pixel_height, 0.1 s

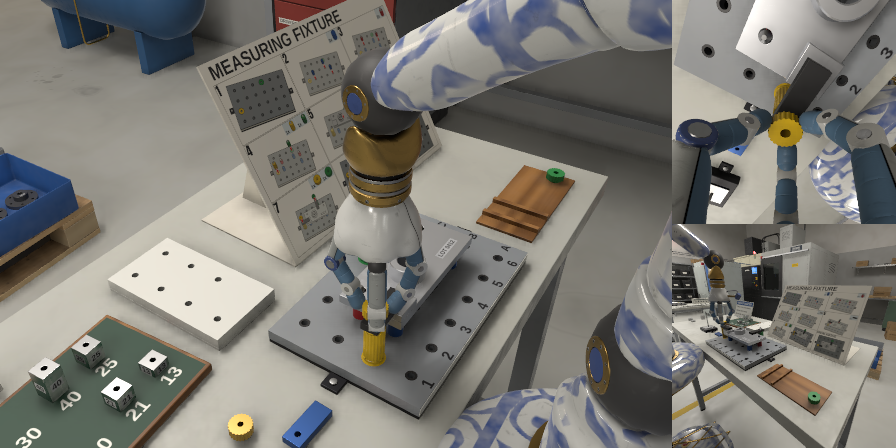R 38 489 509, -1 100 -1, 84 0 -55, 25, tips 0 -20 146, 16 14 147, -16 13 147. Base. Camera 593, 0 60 80, 100 1 0

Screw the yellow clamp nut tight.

R373304104500457501501t500499500i501499499m500500500 B500500500
